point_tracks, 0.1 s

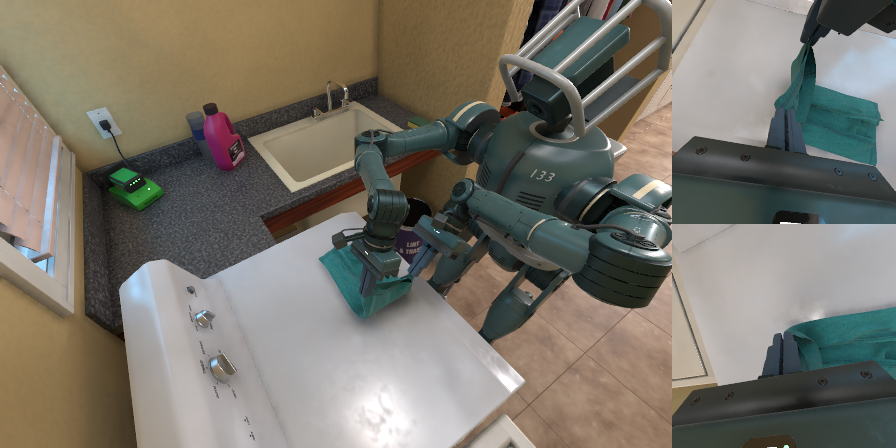R 66 146 687, -15 87 48, -48 -49 73, 2. L 187 109 732, -51 82 25, -54 -53 65, 2. Base. Camera 1686, -8 -70 -71
0: (376.1, 243.7, 0.630)
1: (367.3, 291.9, 0.679)
2: (361.9, 285.6, 0.695)
10: (444.2, 227.5, 0.702)
11: (410.6, 266.2, 0.739)
12: (417.2, 272.0, 0.725)
base: (0.000, 0.000, 0.000)

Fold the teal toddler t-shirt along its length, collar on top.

0: (369.2, 233.6, 0.640)
1: (361.7, 282.2, 0.689)
2: (356.9, 276.8, 0.704)
10: (438.9, 220.3, 0.710)
11: (406.2, 259.1, 0.747)
12: (411.9, 264.2, 0.734)
